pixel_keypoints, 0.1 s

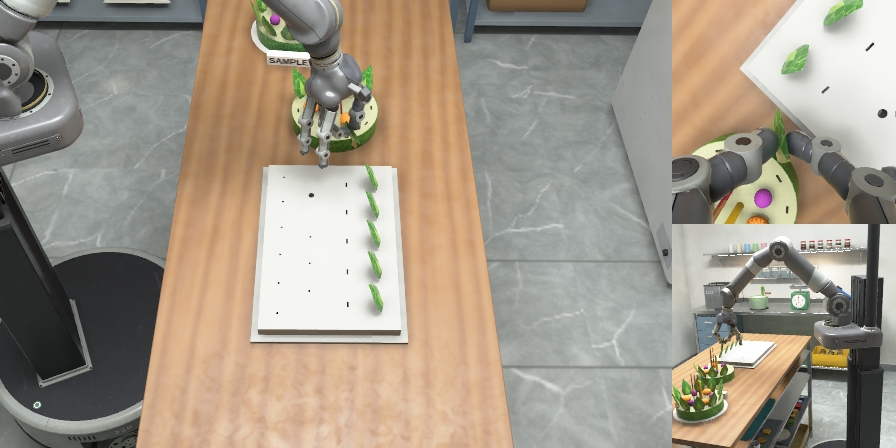R 25 -202 1574, 23 60 76, -75 61 -26, 3, tips 0 -16 175, 30 95 176, 0 10 178, -30 96 176. Base. Camera 1293, 1 -60 -80

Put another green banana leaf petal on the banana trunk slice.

R503278504517334508514343507t500507498i500501500m500489496r500500500
